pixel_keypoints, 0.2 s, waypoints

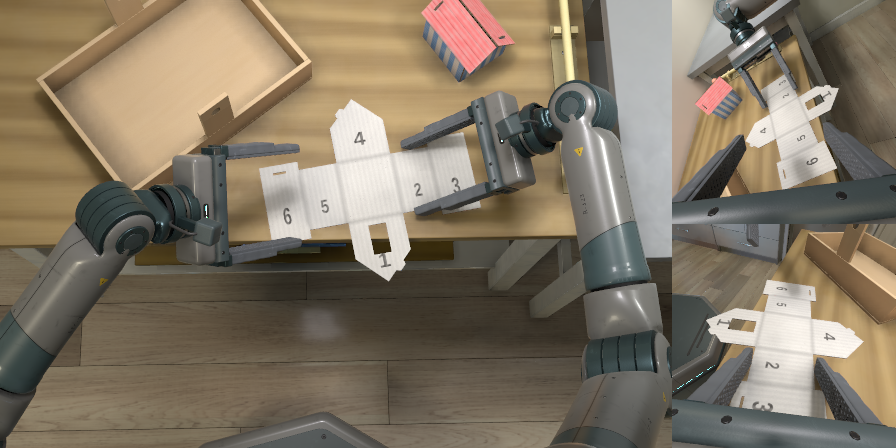R 119 -69 1318, -76 29 58, -18 -95 24, 90. L -63 -36 1202, 71 -13 69, 2 99 17, 113. Camera 1893, 1 -25 -97

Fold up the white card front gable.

R652383496587476497573374496 L381474503
